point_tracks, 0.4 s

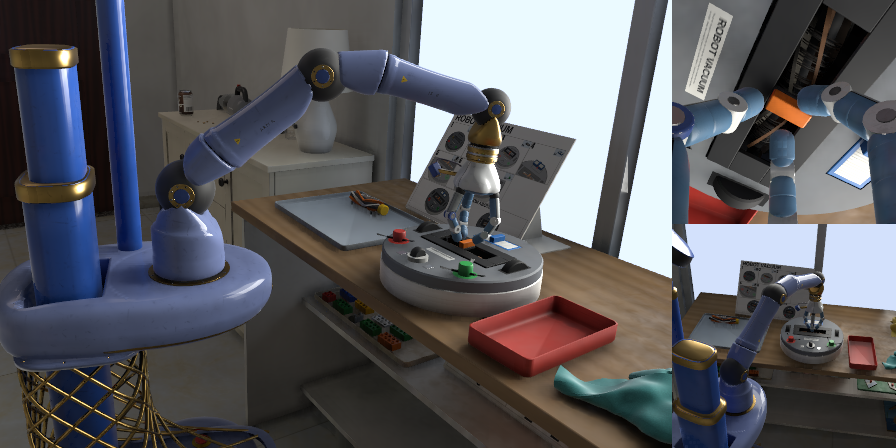R 262 21 1229, -12 96 26, 86 -2 51, 27, tips 0 -24 146, 19 7 146, -18 9 146. Base. Camera 1271, 3 -95 -32
0: (477.2, 174.7, 1.198)
1: (457.2, 233.9, 1.217)
2: (474.8, 233.1, 1.241)
3: (0.000, -0.024, 0.146)
4: (0.019, 0.007, 0.146)
5: (-0.018, 0.009, 0.146)
base: (0.000, 0.000, 0.000)

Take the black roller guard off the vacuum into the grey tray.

0: (468.4, 174.2, 1.185)
1: (450.9, 235.0, 1.209)
2: (473.1, 230.6, 1.239)
3: (0.000, -0.027, 0.147)
4: (0.023, 0.013, 0.146)
5: (-0.024, 0.014, 0.147)
